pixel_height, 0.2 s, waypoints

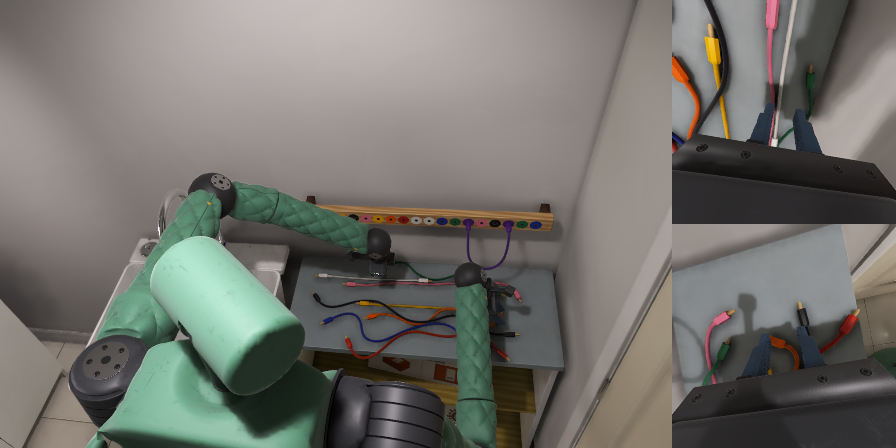R 338 1474 938, 49 87 -5, -13 2 -99, 37. L -1 1450 1120, 7 96 28, 21 -29 94, 28. Camera 1534, -8 73 67, 99 11 0

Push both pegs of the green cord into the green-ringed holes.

R498307047498518498501 L378266062502483498500
